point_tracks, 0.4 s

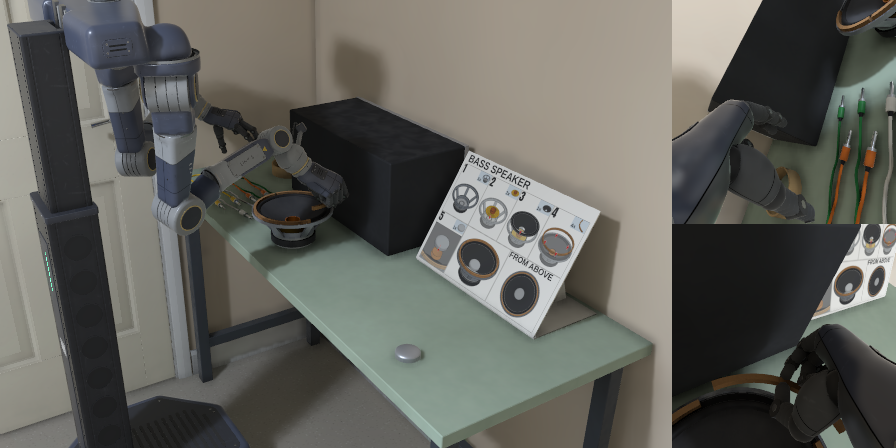R -11 -53 1963, 12 68 72, 95 13 -28, 0, tips 18 36 106, 19 54 108, 6 44 68, -10 42 60, -22 40 55. L -286 -230 2263, 36 72 59, -91 15 38, 94, tips 15 8 124, 24 -101 125, 6 -101 125, -10 -40 66, -22 -39 59. Base. Camera 930, 0 -90 -44
0: (324.8, 167.9, 1.877)
1: (327.1, 201.7, 1.966)
2: (334.4, 202.7, 1.960)
3: (0.018, 0.036, 0.106)
4: (0.019, 0.054, 0.108)
5: (0.006, 0.044, 0.068)
6: (-0.010, 0.042, 0.060)
7: (-0.022, 0.040, 0.055)
10: (220.5, 112.6, 2.193)
11: (222.2, 148.9, 2.285)
12: (255.5, 141.7, 2.242)
13: (0.015, 0.008, 0.124)
14: (0.024, -0.101, 0.125)
15: (0.006, -0.101, 0.125)
16: (-0.010, -0.040, 0.066)
17: (-0.022, -0.039, 0.059)
base: (0.000, 0.000, 0.000)

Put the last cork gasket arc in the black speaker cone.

0: (322.4, 173.4, 1.893)
1: (324.3, 206.6, 1.983)
2: (331.7, 207.4, 1.978)
3: (0.018, 0.038, 0.105)
4: (0.019, 0.051, 0.107)
5: (0.006, 0.044, 0.067)
7: (-0.022, 0.040, 0.054)
10: (220.5, 112.6, 2.192)
11: (222.3, 148.9, 2.284)
12: (255.4, 141.6, 2.241)
16: (-0.010, -0.040, 0.065)
17: (-0.021, -0.039, 0.059)
